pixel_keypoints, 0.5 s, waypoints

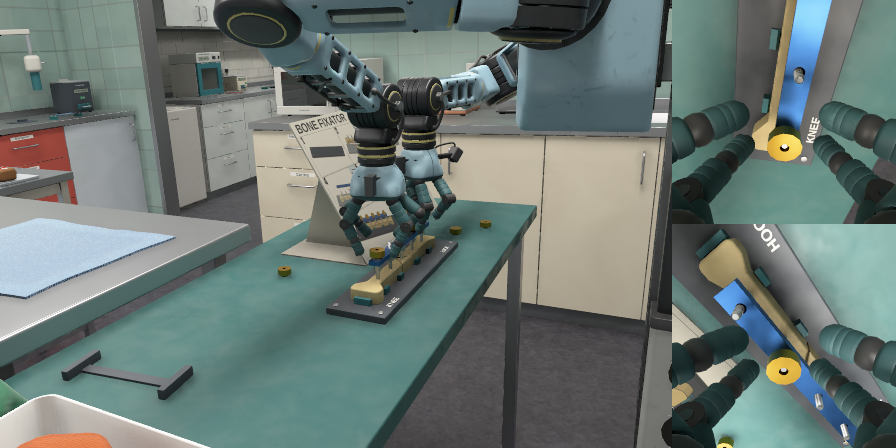R 152 -6 1047, 5 96 28, 45 23 -86, 37, tips 19 -26 111, 19 26 111, -19 26 131, -19 -26 131. L 71 33 930, 5 96 29, 94 5 -33, 36, tips 19 26 110, 19 -26 110, -19 -29 131, -19 29 131. Base. Camera 1239, -5 -96 -29

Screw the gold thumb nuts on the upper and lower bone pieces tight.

R570395509554494482587489536t500500500i500500500m500500500r500500500 L540421500t500499500i500499500m500500500r500500500
